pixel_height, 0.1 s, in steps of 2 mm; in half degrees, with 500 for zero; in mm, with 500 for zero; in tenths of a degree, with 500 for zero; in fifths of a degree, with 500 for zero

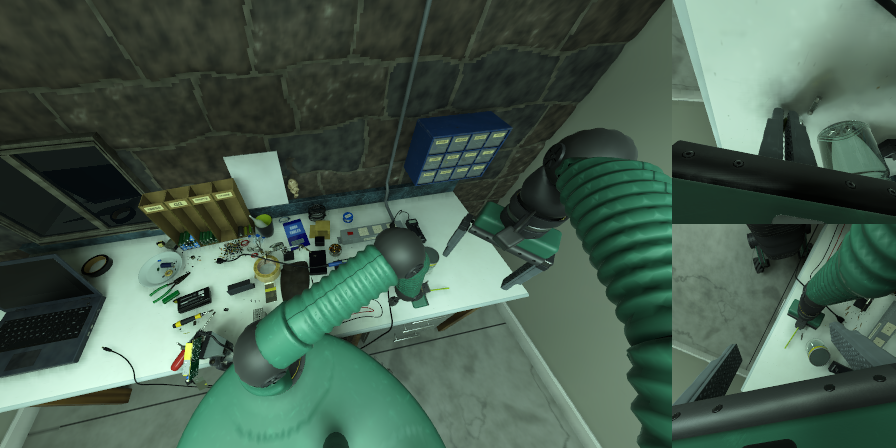R 294 424 220, 0 100 0, -78 0 62, 110. L 338 866 333, 48 83 28, -21 -21 96, 5. Base. Head 39 52. Camera 1691, 0 79 61, 100 0 0

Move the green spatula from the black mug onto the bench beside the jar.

R476264633500500500500 L420291418500500500528 B500500500
